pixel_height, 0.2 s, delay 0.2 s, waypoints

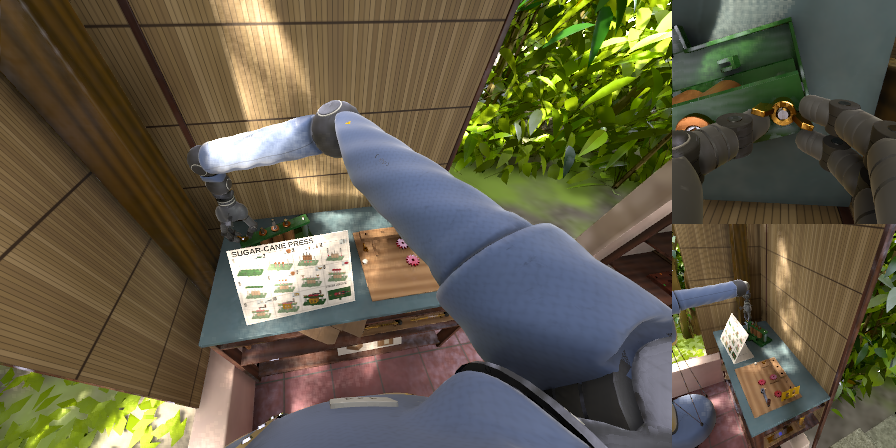R -388 706 614, 0 100 0, -99 0 -17, 22, tips 0 -23 177, 15 21 178, -15 21 179. Base. Head -13 46. Camera 867, 0 72 69, 100 0 0

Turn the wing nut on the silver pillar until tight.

R242234162500528500499t500501500i500500499m500500500 B500500500 E501500
